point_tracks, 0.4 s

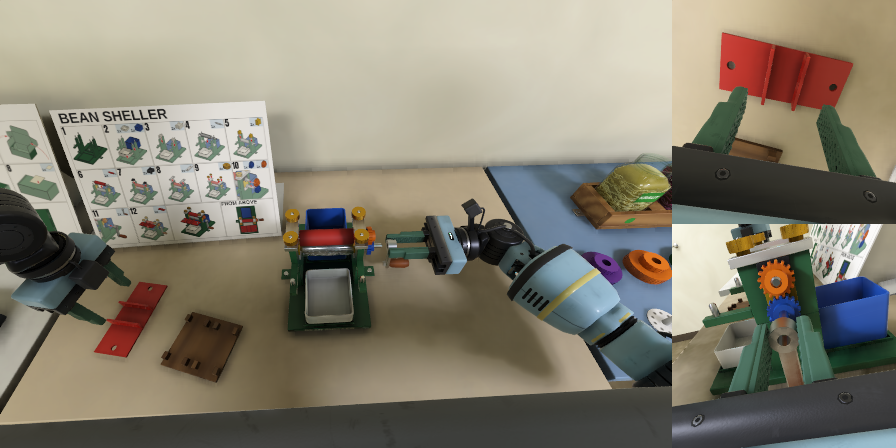R 112 42 546, -100 3 -3, -4 -77 64, 23. L -400 133 492, 0 64 77, 14 -76 63, 61. Base. Head -3 50. Camera 1346, 0 -64 -77
0: (453.0, 242.6, 0.549)
1: (394.3, 253.9, 0.532)
2: (390.5, 235.9, 0.560)
10: (55.4, 262.3, 0.400)
11: (122.6, 277.7, 0.518)
12: (92.4, 320.9, 0.467)
base: (0.000, 0.000, 0.000)
head: (-0.050, 0.880)

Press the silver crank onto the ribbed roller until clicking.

0: (446.3, 242.3, 0.547)
1: (386.3, 248.5, 0.538)
2: (384.7, 240.2, 0.550)
10: (55.3, 262.3, 0.400)
11: (122.6, 277.7, 0.518)
12: (92.3, 320.8, 0.467)
